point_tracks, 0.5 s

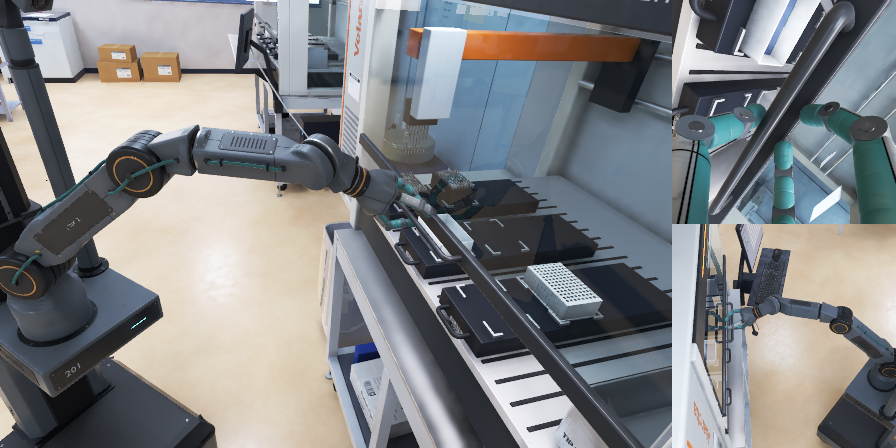R 169 -26 845, 81 34 47, 52 -78 -34, 34, tips 0 -26 147, 21 12 146, -22 12 146. Camera 562, 6 -84 -53
0: (372.1, 188.9, 0.788)
1: (409.1, 221.0, 0.854)
2: (424.6, 200.2, 0.835)
3: (0.000, -0.026, 0.147)
4: (0.021, 0.012, 0.146)
5: (-0.022, 0.012, 0.146)

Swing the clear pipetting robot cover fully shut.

0: (377.2, 191.2, 0.794)
1: (412.1, 224.5, 0.862)
2: (429.8, 201.5, 0.841)
3: (0.000, -0.026, 0.146)
4: (0.027, 0.014, 0.149)
5: (-0.027, 0.014, 0.148)
